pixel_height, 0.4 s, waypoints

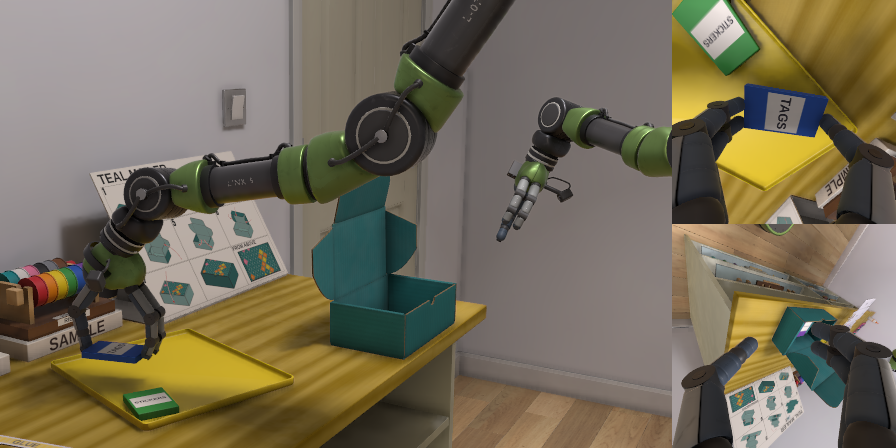R 331 322 1578, -47 73 -50, 7 -53 -84, 59, tips 0 -39 146, 12 38 147, -12 38 147. L -316 415 1165, 0 100 -1, -99 0 17, 81, tips 0 48 146, 12 -49 147, -12 -51 147. Base. Camera 478, 0 20 98, 100 -1 0

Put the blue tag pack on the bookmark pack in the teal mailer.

R507226156500500500501t500500500i500500500m500500500 L205325085506447499485t500491500i500508500m500509500 B500500500
